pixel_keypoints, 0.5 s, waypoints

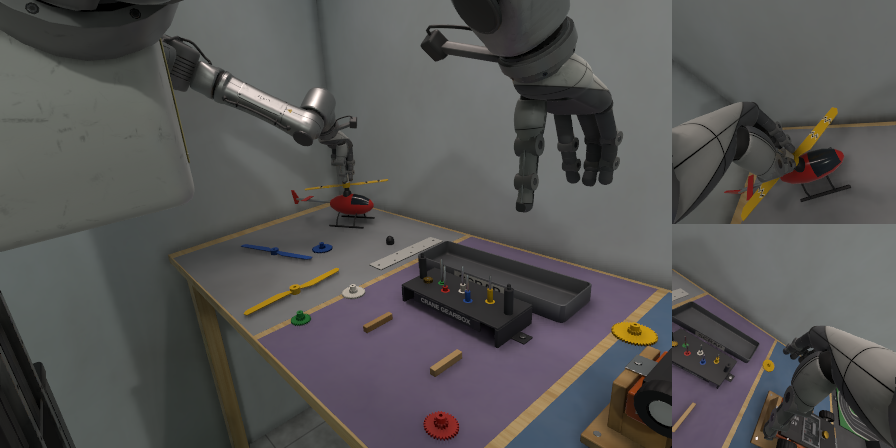R 243 -44 478, 12 93 34, 83 -28 49, 104, tips 9 -10 133, 25 112 135, 7 113 135, -11 113 131. L 28 -132 1194, 12 93 34, -30 36 -88, 7, tips 16 -38 134, 26 -60 136, 7 -62 136, -11 -43 67. Base. Camera 424, -12 -93 -34

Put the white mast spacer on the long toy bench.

R719274500679461500742423500 L503347490506412494509411488t501492497i499504499m500505498r500498495 B500500500
